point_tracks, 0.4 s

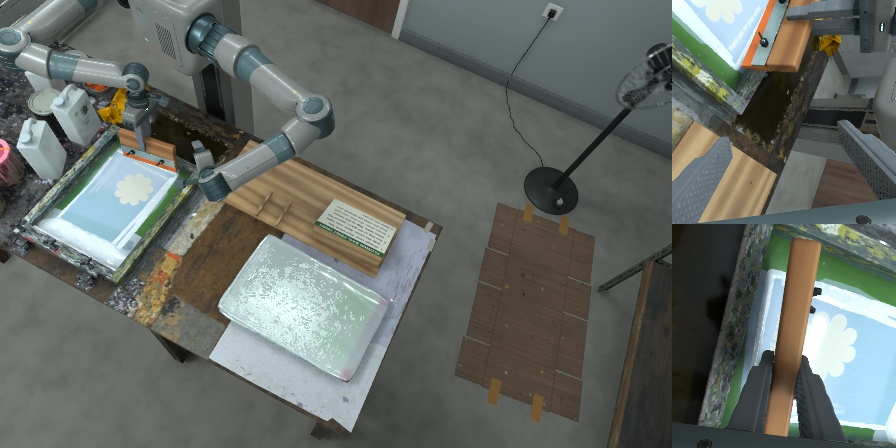R -650 -271 1696, -17 67 72, -27 67 -69, 22. L -419 -193 1556, -37 -35 86, -17 -88 -43, 110. Base. Camera 1579, 11 -45 -88
0: (139.9, 114.3, 1.609)
1: (147.2, 140.1, 1.710)
2: (140.7, 147.0, 1.682)
10: (206.4, 171.2, 1.453)
11: (194.7, 141.2, 1.528)
12: (206.7, 180.3, 1.584)
base: (0.000, 0.000, 0.000)

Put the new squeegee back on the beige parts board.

0: (130.9, 111.4, 1.583)
1: (139.4, 144.0, 1.661)
2: (138.1, 146.8, 1.645)
10: (174.1, 167.1, 1.448)
11: (163.9, 137.3, 1.523)
12: (177.0, 176.6, 1.580)
